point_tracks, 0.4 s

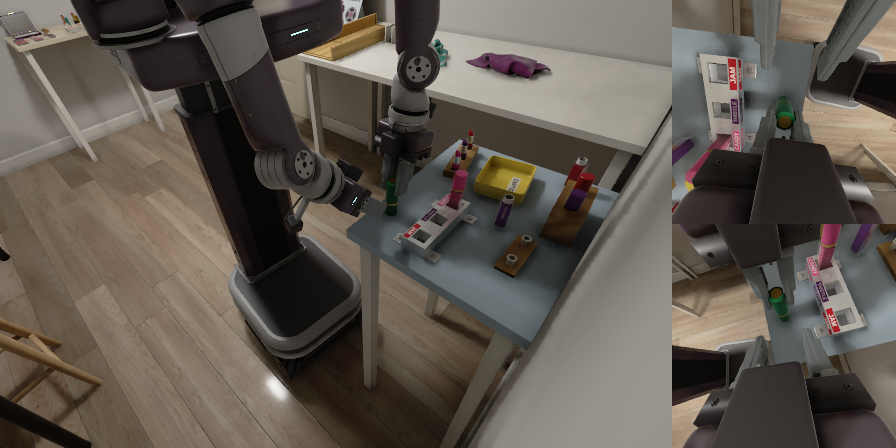R 58 -42 648, 57 17 80, 65 50 -57, 51. L 116 -77 685, -6 80 60, -66 -48 57, 24. Base. Camera 490, -7 -73 -68
0: (328.6, 184.0, 0.552)
1: (352.9, 192.1, 0.669)
2: (379.7, 209.7, 0.628)
10: (404.9, 125.8, 0.613)
11: (385.4, 179.7, 0.697)
12: (402.2, 189.0, 0.672)
base: (0.000, 0.000, 0.000)

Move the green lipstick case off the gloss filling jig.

0: (330.7, 185.1, 0.557)
1: (355.0, 193.3, 0.673)
2: (380.5, 210.1, 0.634)
10: (404.2, 126.3, 0.614)
11: (389.3, 182.5, 0.692)
12: (397.1, 186.8, 0.680)
